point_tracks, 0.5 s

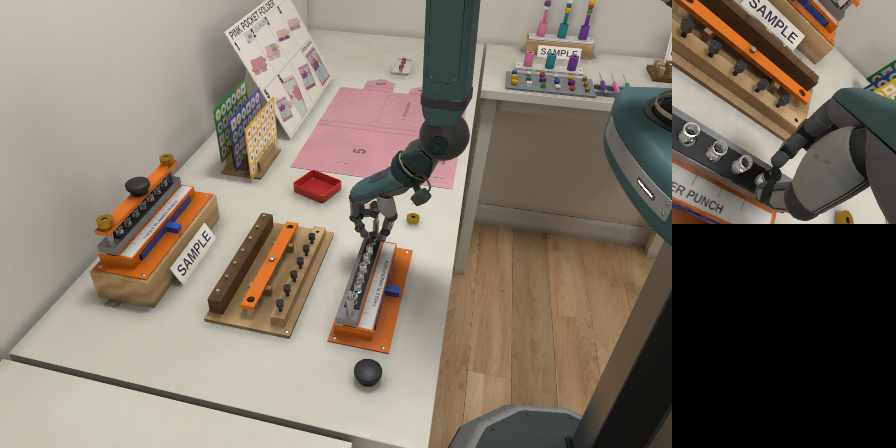R 64 15 995, 4 80 60, -92 -21 34, 10, tips 16 28 124, 16 61 126, 6 45 63. Base. Camera 1486, 0 -80 -60
0: (370.4, 174.7, 0.923)
1: (378.3, 233.2, 0.990)
2: (362.7, 229.6, 1.000)
3: (0.016, 0.028, 0.124)
4: (0.016, 0.061, 0.126)
5: (0.006, 0.045, 0.063)
base: (0.000, 0.000, 0.000)

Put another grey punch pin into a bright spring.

0: (370.5, 174.6, 0.923)
1: (381.6, 233.8, 0.987)
2: (359.7, 228.8, 1.002)
3: (0.016, 0.021, 0.124)
4: (0.015, 0.073, 0.126)
5: (0.006, 0.043, 0.074)
